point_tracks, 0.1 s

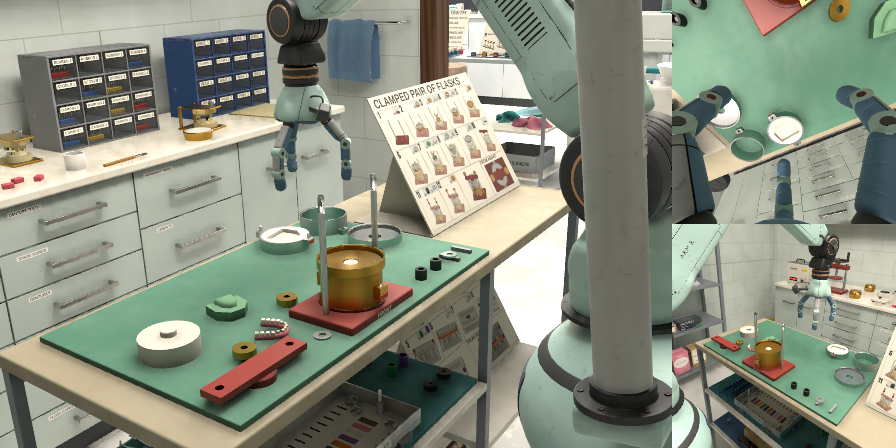R -50 -87 1236, 4 95 32, -99 1 11, 117, tips 0 -67 147, 58 33 147, -58 33 147. Base. Camera 499, -4 -95 -32
0: (301.2, 100.9, 1.198)
1: (345.7, 171.0, 1.229)
2: (265.5, 172.3, 1.244)
3: (0.000, -0.067, 0.147)
4: (0.058, 0.033, 0.147)
5: (-0.058, 0.033, 0.147)
base: (0.000, 0.000, 0.000)

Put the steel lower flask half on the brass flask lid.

0: (294.1, 119.1, 1.247)
1: (335.6, 187.9, 1.270)
2: (261.1, 185.1, 1.304)
